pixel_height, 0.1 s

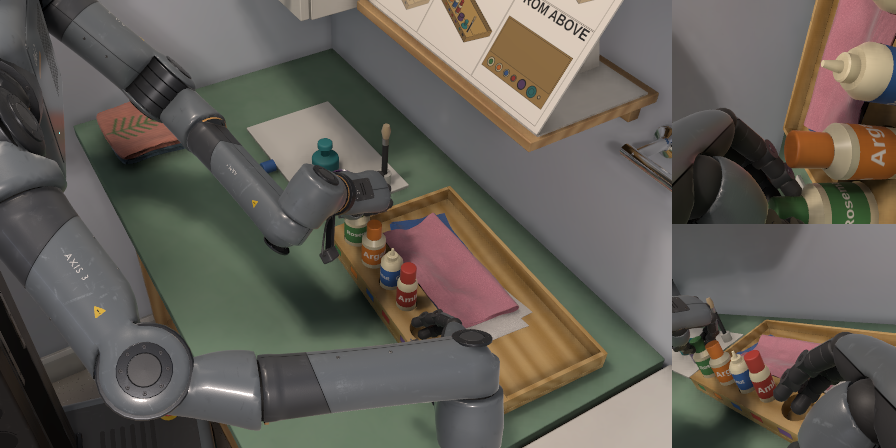R 92 848 653, -58 61 53, 68 0 74, 53, tips 17 12 124, 27 81 125, 6 81 125, -13 40 67. L 33 878 958, -16 78 60, -94 6 -33, 15, tips 15 -29 123, 25 -59 125, 6 -62 125, -14 -42 56. Camera 991, -1 69 72, 100 1 0

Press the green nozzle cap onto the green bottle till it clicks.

R408341143500500500499t500500500i500500500m500500500r500500499 L359210109500500500485t505473491i499513495m500512495r500500500
